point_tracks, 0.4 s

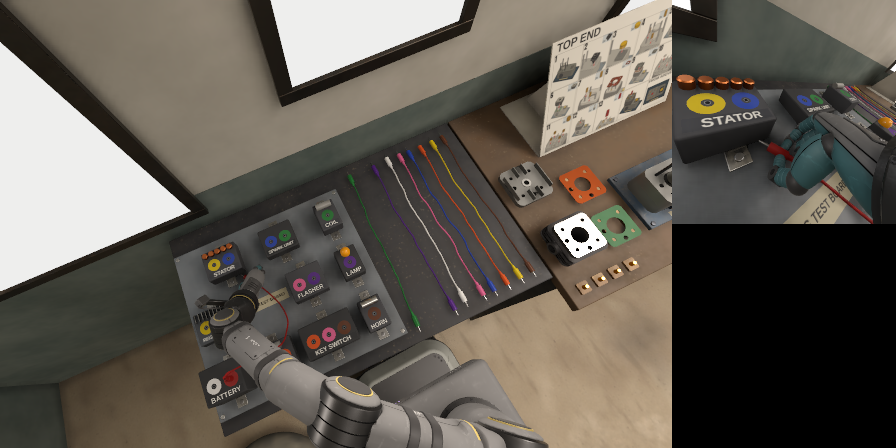R -215 143 917, -26 15 95, 53 -80 27, 2, tips 15 28 90, 15 48 91, 5 36 58. Base. Camera 901, -6 -36 -93
0: (252.5, 278.9, 0.802)
1: (248.1, 282.8, 0.914)
2: (253.1, 275.6, 0.920)
3: (0.015, 0.028, 0.090)
4: (0.015, 0.048, 0.091)
5: (0.005, 0.036, 0.058)
base: (0.000, 0.000, 0.000)

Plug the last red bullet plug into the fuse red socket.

0: (248.7, 276.1, 0.776)
1: (244.8, 280.1, 0.888)
2: (249.6, 273.3, 0.894)
3: (0.015, 0.031, 0.089)
4: (0.016, 0.045, 0.090)
5: (0.005, 0.037, 0.055)
